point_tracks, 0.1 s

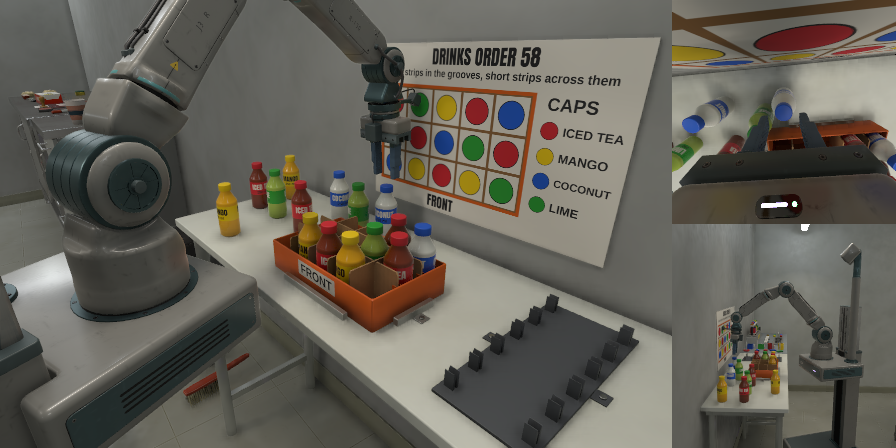R 113 -120 957, 8 90 43, 62 29 -73, 43. Base. Camera 434, -2 -92 -39
0: (383.6, 116.1, 0.906)
1: (375.6, 167.1, 0.981)
2: (395.5, 172.7, 0.934)
base: (0.000, 0.000, 0.000)

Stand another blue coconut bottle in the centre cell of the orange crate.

0: (383.3, 119.0, 0.909)
1: (375.3, 169.5, 0.984)
2: (395.2, 175.3, 0.938)
base: (0.000, 0.000, -0.001)
